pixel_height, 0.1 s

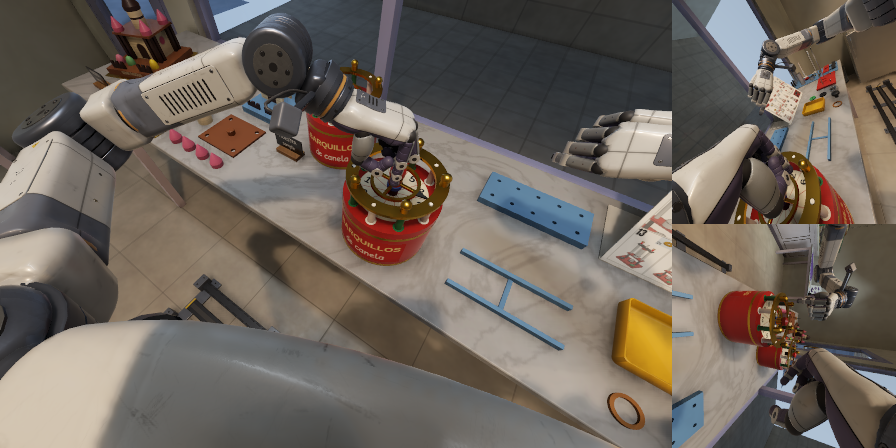R 365 279 301, 7 65 76, -100 0 9, 19, tips 15 23 124, 16 71 126, 7 44 74, -10 40 66, -22 39 60. L 89 302 280, 28 95 -12, -95 29 7, 0, tips 22 -44 80, 17 -47 124, 6 -44 74, -10 -40 67, -22 -39 60. Camera 550, 0 84 55, 100 0 0

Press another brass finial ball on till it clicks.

R576157271500500500499t500500500i500500500m500500500r500500500l500501500 L408191235500500500500t500500500i500500500m500500500r500500500l500500501
